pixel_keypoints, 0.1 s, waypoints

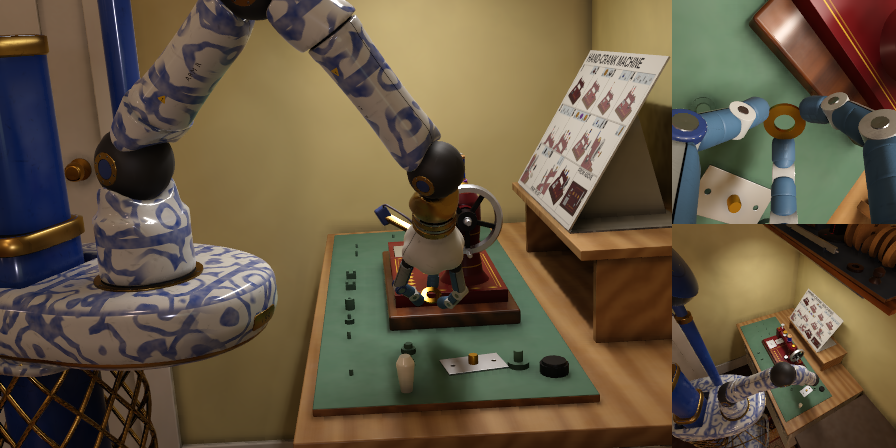R 144 105 1210, 6 70 72, 94 -28 19, 25, tips 0 -20 146, 18 10 146, -17 10 146. Base. Camera 482, -7 -97 -23

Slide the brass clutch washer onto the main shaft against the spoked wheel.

R632530486613550517631536511t500508497i490495495m511494494 B500500500
